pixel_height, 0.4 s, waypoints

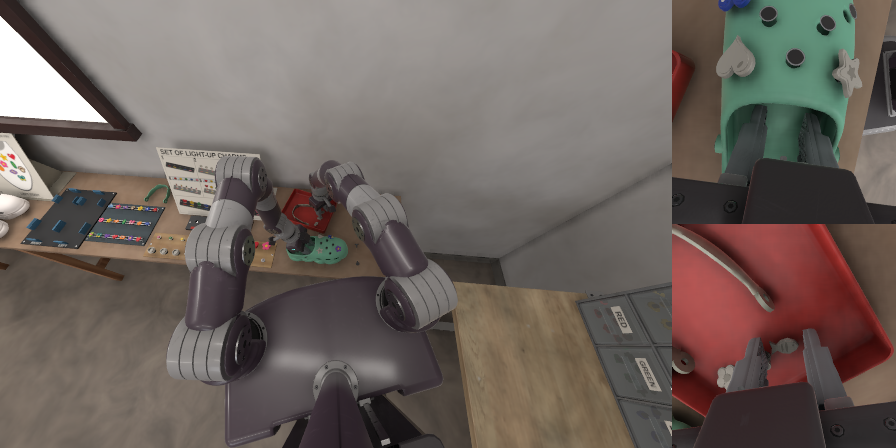R -62 870 550, 0 100 1, 73 0 69, 34. L -105 845 354, 42 91 -3, -8 0 -100, 30. Base. Head -13 61. Camera 897, 0 88 48, 100 0 0

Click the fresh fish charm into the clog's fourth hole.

R321209038500499500505 L309247051500499500500 B500500501
